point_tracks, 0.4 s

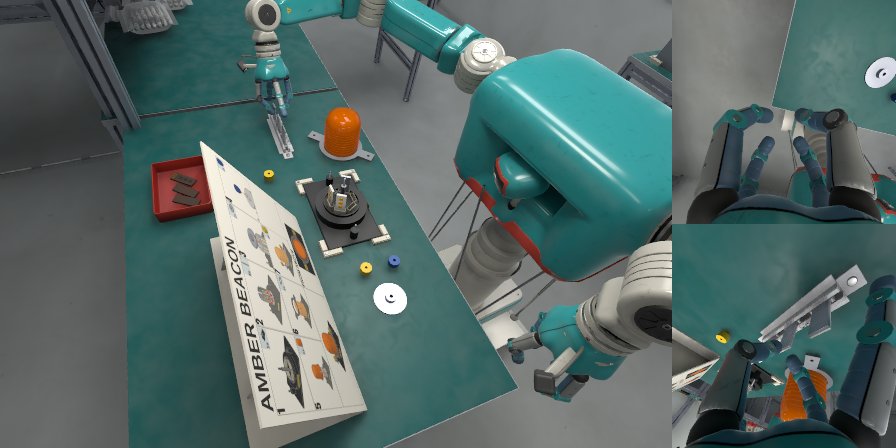R -155 -299 910, 6 84 53, 94 -23 25, 11, tips 0 -12 123, 96 0 108, 0 12 123, -95 0 110. L 274 185 468, -6 59 81, -98 -18 6, 36, tips 0 25 123, 25 0 123, 0 -25 123, -25 0 123. Camera 1398, 7 -59 -81
0: (268.4, 58.8, 0.846)
1: (270.1, 109.8, 0.906)
2: (281.8, 108.0, 0.914)
3: (0.000, -0.012, 0.123)
4: (0.096, 0.000, 0.108)
5: (0.000, 0.012, 0.123)
6: (-0.095, 0.000, 0.110)
10: (598.0, 329.7, 0.372)
11: (517.0, 355.9, 0.470)
12: (559.2, 364.3, 0.467)
13: (0.000, 0.025, 0.123)
14: (0.025, 0.000, 0.123)
15: (0.000, -0.025, 0.123)
16: (-0.025, 0.000, 0.123)

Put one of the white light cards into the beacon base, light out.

0: (269.3, 64.9, 0.859)
1: (270.9, 114.8, 0.919)
2: (282.5, 113.0, 0.927)
4: (0.095, 0.000, 0.109)
6: (-0.097, 0.000, 0.108)
10: (597.9, 329.8, 0.372)
11: (517.1, 356.0, 0.470)
12: (559.1, 364.4, 0.467)
